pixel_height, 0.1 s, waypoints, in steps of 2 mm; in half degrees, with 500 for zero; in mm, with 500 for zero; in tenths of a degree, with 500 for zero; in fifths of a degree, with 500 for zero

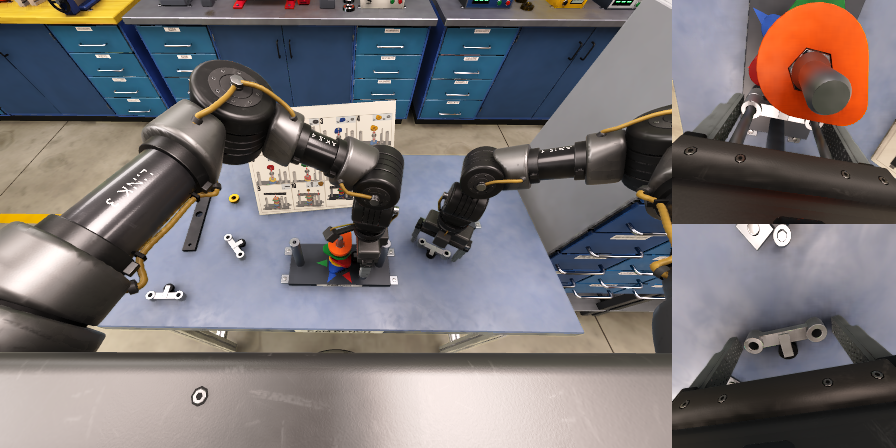R 279 655 342, 0 100 0, 85 0 -52, 110. L 70 603 294, 0 100 0, 1 0 100, 93. Base. Head 0 57. Camera 1524, 0 84 54, 100 0 0

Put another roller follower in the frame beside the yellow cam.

R434246435500499500473 L362253461499500500513 B499500500
